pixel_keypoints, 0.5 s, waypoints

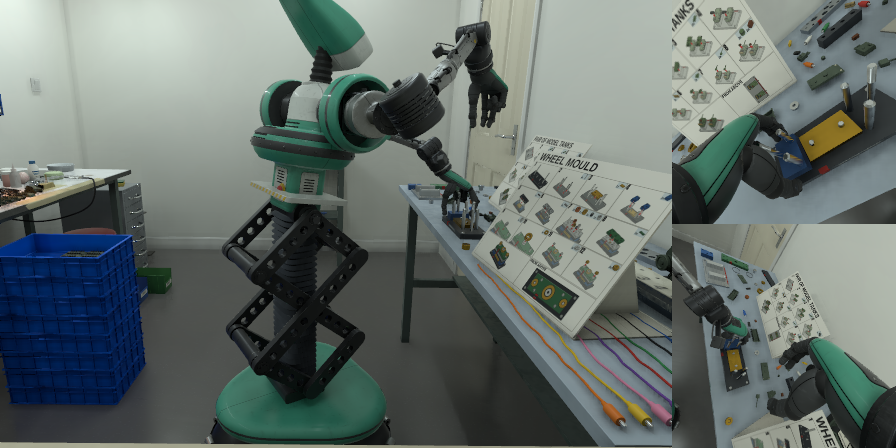R 371 -262 1144, -2 96 26, 70 -18 69, 55, tips 15 12 125, 23 81 125, 7 82 126, -10 40 66, -21 39 59. L 389 -39 1416, -3 97 23, -100 -3 0, 68, tips 15 -5 124, 24 -89 125, 6 -89 125, -10 -41 64, -21 -39 59. Base. Camera 1164, 2 -97 -26

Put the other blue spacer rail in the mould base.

R647274500t500500500r500500500l500500500 L624402494607458494633459494t500500500i500500500m500500500r500501502l500500500 B500500500
